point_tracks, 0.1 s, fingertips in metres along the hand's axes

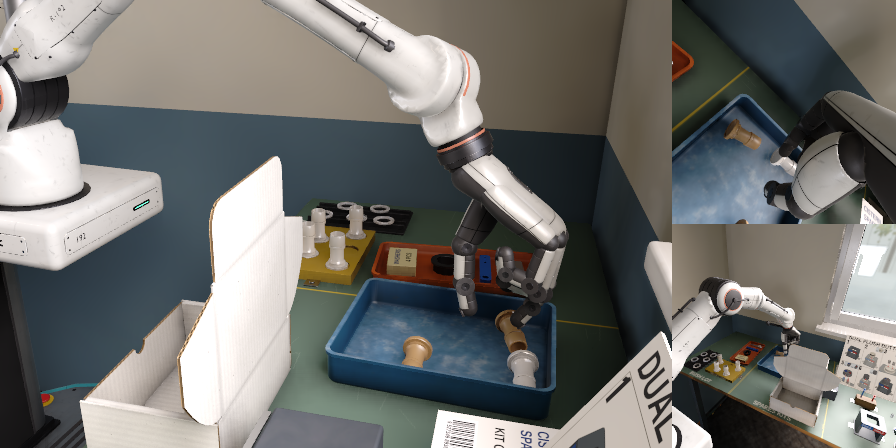R 198 104 814, -17 95 27, 97 21 -12, 23, tips 21 35 176, 22 97 178, 9 62 105, -14 57 94, -31 55 84. Base. Camera 478, 0 -93 -36
0: (518.5, 214.7, 0.781)
1: (477.2, 302.6, 0.816)
2: (511.9, 310.4, 0.811)
3 thumb: (0.021, 0.035, 0.176)
4 index: (0.022, 0.097, 0.178)
5 middle: (0.009, 0.062, 0.105)
6 ring: (-0.014, 0.057, 0.094)
7 little: (-0.031, 0.055, 0.084)
base: (0.000, 0.000, 0.000)

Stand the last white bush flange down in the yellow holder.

0: (525.0, 233.5, 0.760)
1: (495.6, 329.1, 0.788)
2: (532.5, 332.5, 0.783)
7 little: (-0.030, 0.055, 0.084)
